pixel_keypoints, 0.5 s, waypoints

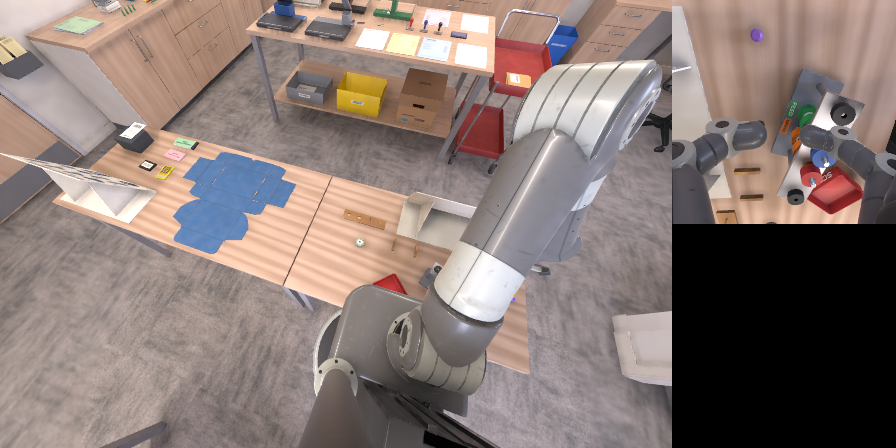R 510 178 783, -1 50 86, -39 79 -47, 28, tips 0 -28 157, 30 123 158, 0 24 159, -30 123 158. Base. Camera 1721, 0 -48 -88

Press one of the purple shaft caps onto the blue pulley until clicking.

R677568605653572595657595590t500501501i500501499m500500501r500501499 B500500500
